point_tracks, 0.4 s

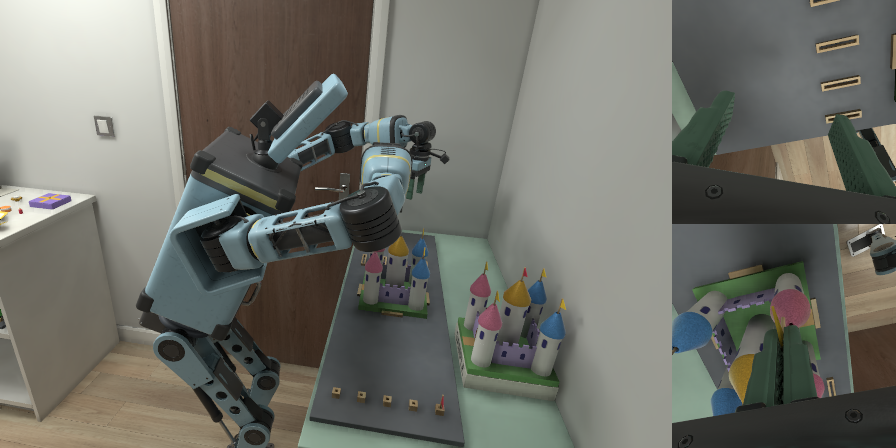R 113 24 1102, -5 92 40, -99 -11 13, 2. L 274 -109 1429, -5 92 39, -56 30 -77, 74. Base. Camera 1570, 5 -92 -40
0: (381.3, 189.5, 1.054)
1: (381.4, 232.4, 1.100)
2: (373.0, 231.5, 1.103)
10: (418.1, 157.9, 1.382)
11: (407.9, 195.1, 1.393)
12: (419.2, 188.5, 1.466)
base: (0.000, 0.000, 0.000)

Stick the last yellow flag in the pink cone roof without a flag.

0: (381.3, 190.1, 1.078)
1: (380.9, 232.1, 1.124)
2: (373.6, 231.3, 1.127)
10: (418.1, 158.1, 1.382)
11: (407.9, 195.3, 1.393)
12: (419.2, 188.7, 1.466)
